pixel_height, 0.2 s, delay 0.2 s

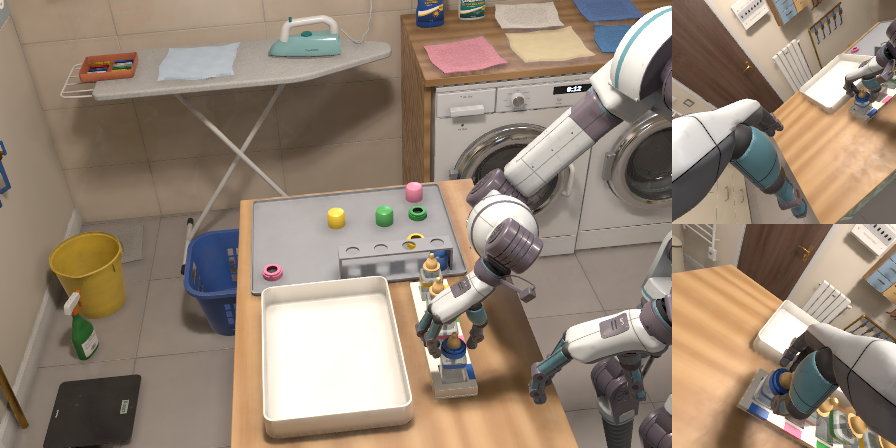R 168 1149 1098, 1 100 0, -99 1 -12, 53, tips 20 22 153, 31 96 155, 5 93 154. L 324 916 771, 0 100 -1, 99 0 -13, 119, tips 21 14 152, 30 -130 154, 6 -130 154. Base. Camera 1268, -4 60 80, 100 6 0

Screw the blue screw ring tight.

R454339130500432500505t501497500i499500500m500504501 L588388352 B500500500
